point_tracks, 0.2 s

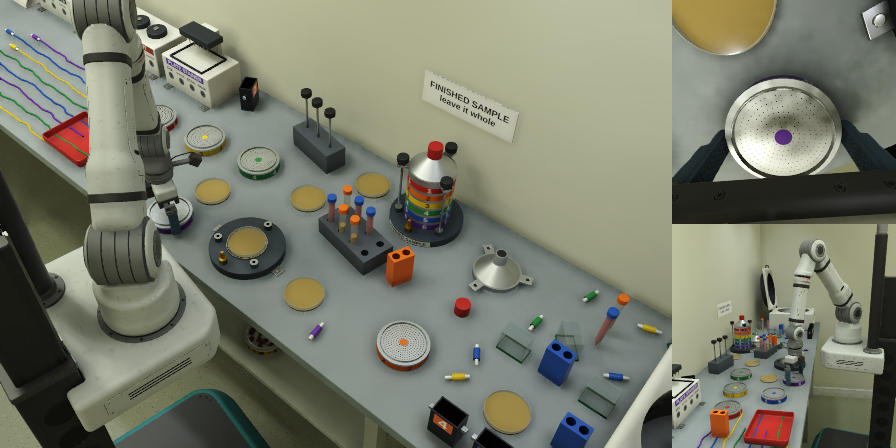R -400 -26 1659, -1 69 72, 44 65 -62, 110. Base. Camera 1203, 0 -69 -72
0: (158.3, 175.0, 1.572)
1: (159.5, 195.1, 1.699)
2: (175.4, 230.1, 1.619)
base: (0.000, 0.000, 0.000)

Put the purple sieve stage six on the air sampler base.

0: (160.6, 174.4, 1.573)
1: (164.0, 199.7, 1.688)
2: (174.9, 223.9, 1.632)
